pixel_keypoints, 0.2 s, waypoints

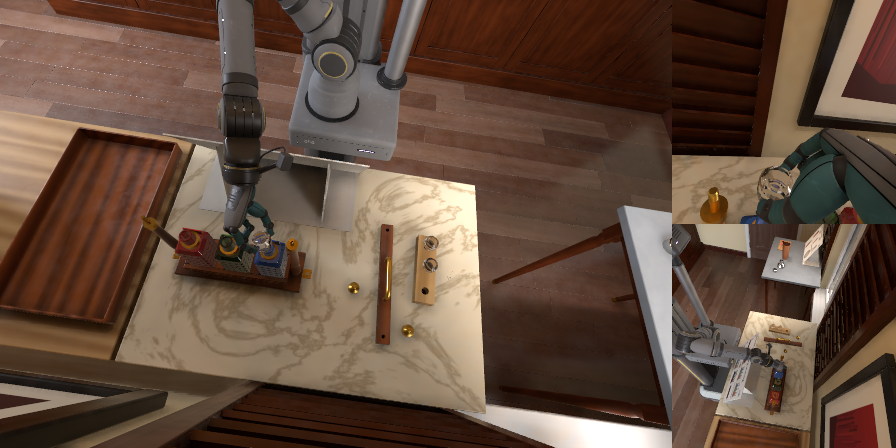R -140 31 586, 35 63 69, -61 71 -35, 19, tips 13 17 104, 13 60 105, 5 38 53. Base. Camera 802, 8 -39 -92

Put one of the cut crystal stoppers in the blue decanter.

R389454520431513513422527523t503516496i501485496m500500500
